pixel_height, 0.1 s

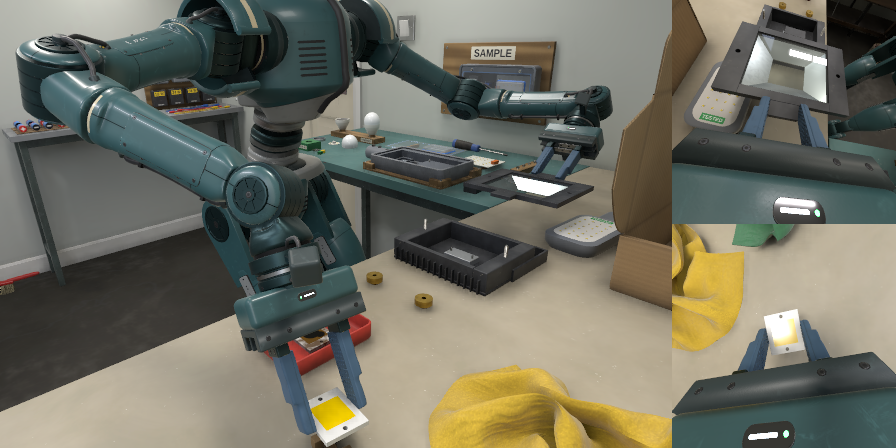R -16 322 345, 27 87 -41, -84 0 -54, 45. L 422 274 919, -62 58 -53, -65 1 76, 39. Base. Camera 375, -1 37 93, 100 3 0

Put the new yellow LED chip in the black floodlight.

R344362079499498500490 L548173102499500501461
